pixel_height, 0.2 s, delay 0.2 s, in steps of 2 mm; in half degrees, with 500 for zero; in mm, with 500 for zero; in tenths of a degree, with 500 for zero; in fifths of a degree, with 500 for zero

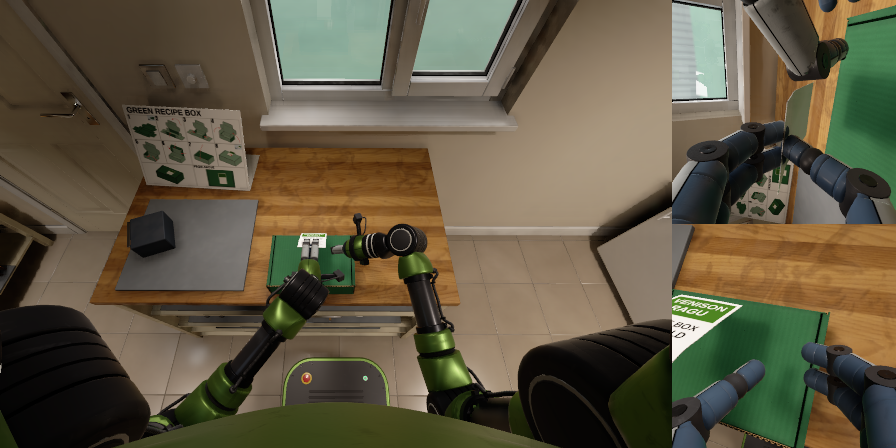R 32 765 368, -28 86 43, 94 15 30, 29, tips 0 -24 146, 12 22 147, -12 23 147. L -66 713 342, -1 40 92, -3 92 -40, 0, tips 0 6 144, 12 -5 146, -12 -5 146. Base. Head 0 60. Camera 1756, 0 87 50, 100 0 0

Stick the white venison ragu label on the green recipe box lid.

R353235513468527480500t500500500i500501500m500500500 L316258489499499497500t500481490i500521488m500521489 B500500500 E500500
